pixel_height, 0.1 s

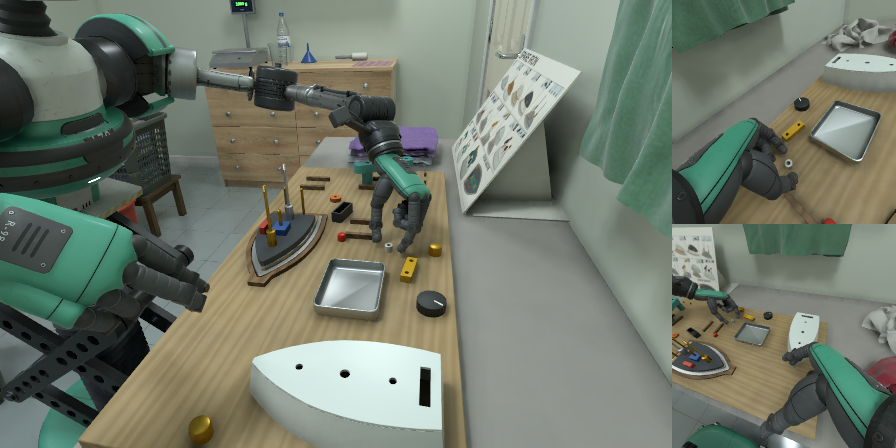R -193 211 292, -4 80 59, 96 20 -19, 96, tips 15 -9 124, 24 102 126, 7 103 125, -10 40 66, -21 39 60. L 73 325 535, -25 93 -28, -74 0 67, 19, tips 15 -23 124, 15 -71 126, 6 -43 74, -10 -40 66, -21 -39 60. Base. Camera 364, -2 48 88, 100 4 0

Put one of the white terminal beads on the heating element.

R139278154t500500500i500502500m500500500r500500500l500500500 L389243030500500500496t500498500i500503500m500500500r500500499l500500500 B500500500
